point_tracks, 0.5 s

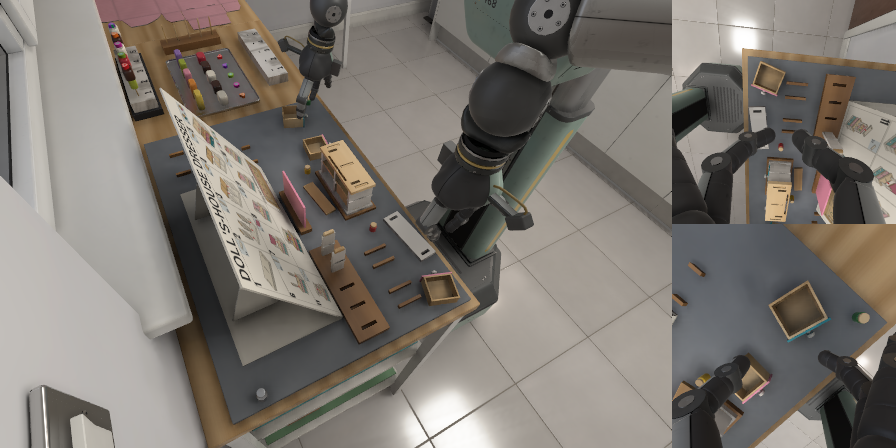R -72 -302 930, -25 59 77, 29 -71 64, 68, tips 0 -44 145, 23 100 131, 0 42 146, -23 101 131. L 166 6 572, -5 58 81, -88 36 -31, 16, tips 0 17 145, 23 -103 129, 0 -16 147, -23 -103 129. Base. Camera 1471, 5 -58 -81
0: (316.1, 57.2, 0.838)
1: (299.8, 111.2, 0.901)
2: (312.0, 93.6, 0.958)
3: (0.000, -0.044, 0.145)
4: (0.023, 0.100, 0.131)
5: (0.000, 0.042, 0.146)
6: (-0.023, 0.101, 0.131)
10: (469.7, 173.1, 0.474)
11: (433.5, 231.4, 0.566)
12: (452.0, 222.9, 0.577)
13: (0.000, 0.017, 0.145)
14: (0.023, -0.103, 0.129)
15: (0.000, -0.016, 0.147)
16: (-0.023, -0.103, 0.129)
base: (0.000, 0.000, 0.000)

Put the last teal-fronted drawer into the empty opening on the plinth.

0: (304.5, 55.8, 0.868)
1: (297.2, 110.1, 0.935)
2: (294.4, 88.8, 0.986)
4: (0.023, 0.104, 0.128)
5: (0.000, 0.043, 0.146)
6: (-0.023, 0.103, 0.129)
10: (469.5, 173.0, 0.475)
11: (433.4, 231.3, 0.566)
12: (451.8, 222.8, 0.578)
14: (0.023, -0.104, 0.129)
16: (-0.023, -0.102, 0.130)
